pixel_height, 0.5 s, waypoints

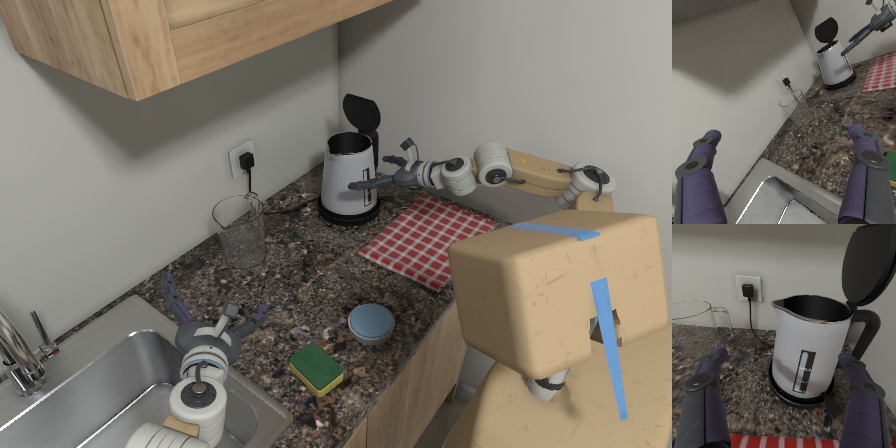R 79 641 1010, -75 31 58, 60 -2 80, 126, tips 0 -74 146, 0 72 146. L -199 571 538, -12 17 98, 87 49 2, 126, tips 0 81 142, 0 -81 143. Camera 829, -1 62 78, 100 1 0

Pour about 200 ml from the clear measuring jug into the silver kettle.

R333201154502496503500t500497499i500504499 L216294258500500500500i500500499
